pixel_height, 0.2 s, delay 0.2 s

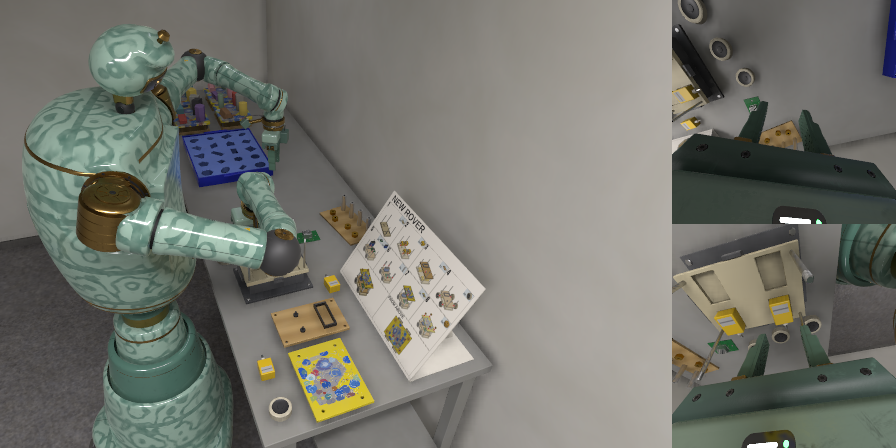R -182 862 1080, -11 96 25, -92 0 -40, 45. L -149 783 1372, 1 100 0, 13 0 99, 45. Base. Camera 1008, 4 59 80, 100 -6 0

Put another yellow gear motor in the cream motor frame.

R251223217499501499500 L273161225 B500500500
